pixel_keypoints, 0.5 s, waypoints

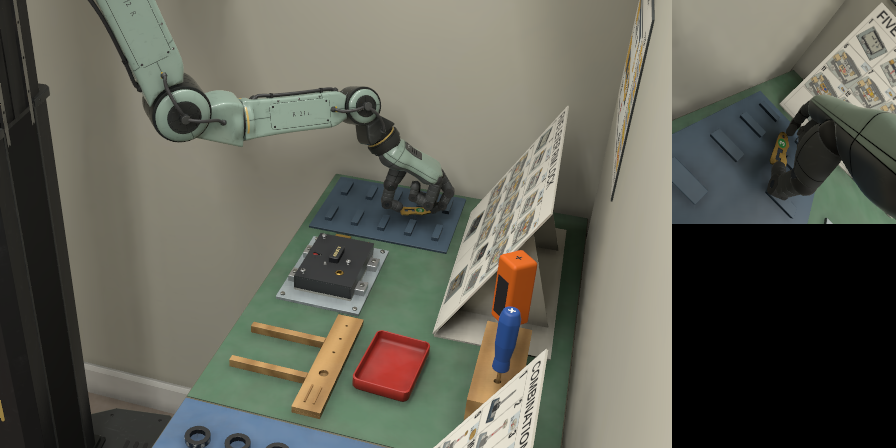R 160 -25 1749, -2 87 50, 100 5 -4, 33, tips 21 21 132, 21 92 134, 8 53 77, -13 50 69. Base. Camera 899, 4 -86 -52

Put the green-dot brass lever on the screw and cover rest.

R569391445555474449574479444t500505499i501494499m500501499r500502499 B500500500
